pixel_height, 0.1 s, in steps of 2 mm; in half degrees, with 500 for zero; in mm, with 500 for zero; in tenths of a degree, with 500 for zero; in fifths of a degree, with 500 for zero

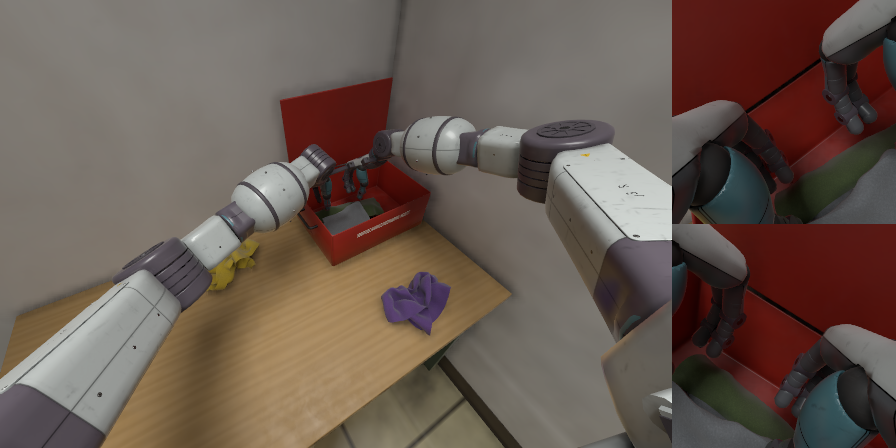R 73 616 793, -4 99 -13, -60 8 80, 35, tips 21 30 153, 30 86 154, 6 86 154. L -41 617 734, 14 99 -3, 32 -8 -94, 35, tips 21 -30 153, 30 -86 155, 6 -86 155. Base. Head -12 45. Camera 1546, 0 71 71, 100 0 0

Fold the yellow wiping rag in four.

R354190466501500501509t500495500i500505500m500505500 L324200465501500500508t500504500i500497500m500495500 B500500500
